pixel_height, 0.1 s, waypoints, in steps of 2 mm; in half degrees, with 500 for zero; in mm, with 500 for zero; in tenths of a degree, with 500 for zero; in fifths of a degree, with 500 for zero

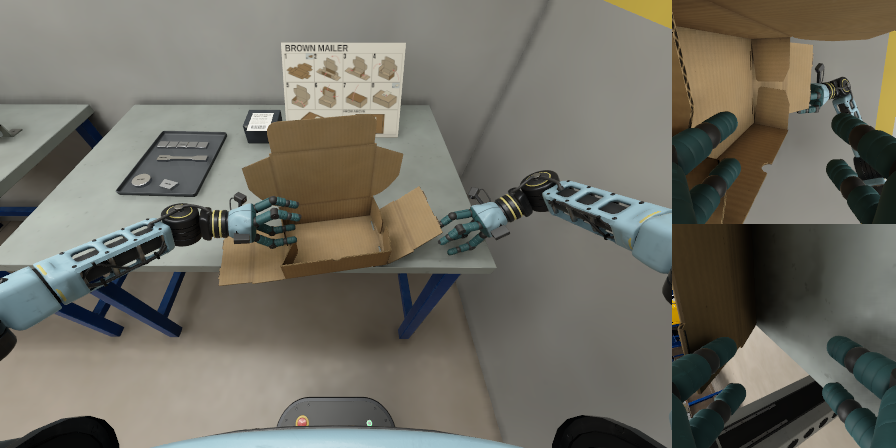R 266 528 362, -79 59 -16, 58 81 12, 59, tips 18 -39 131, 19 36 131, -19 36 131, -19 -36 131. L -102 468 368, 95 22 20, 22 -97 5, 62, tips 19 39 131, 19 -39 131, -19 -40 131, -19 39 131. Base. Head 0 52. Camera 1433, 0 79 61, 100 0 0

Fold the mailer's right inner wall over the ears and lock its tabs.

R427220478507492476503t500499500i500503500m500503500r500497500 L290223479499500499516i500484497m500478496r500501500 B500500500 E502499
